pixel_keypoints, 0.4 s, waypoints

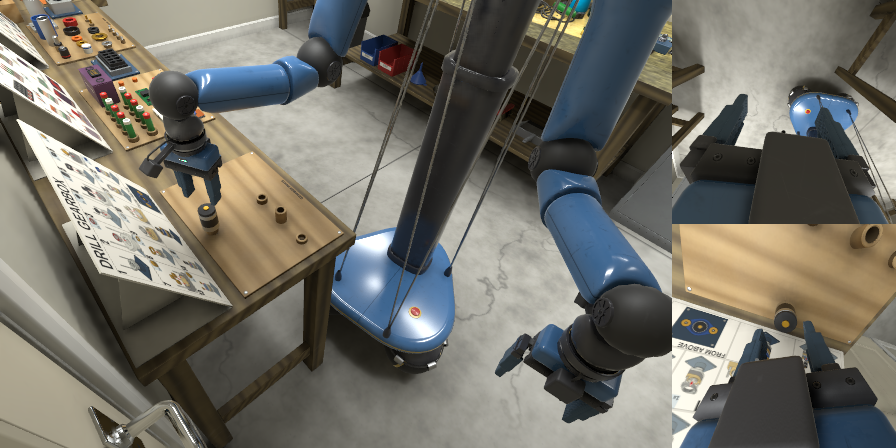R -279 -64 771, -8 65 76, 95 28 -14, 52. L 303 248 560, -7 66 75, -79 -50 36, 94. Base. Camera 1484, 7 -66 -75

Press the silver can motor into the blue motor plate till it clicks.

R354390508352452506382466506 L743696500 B500500500
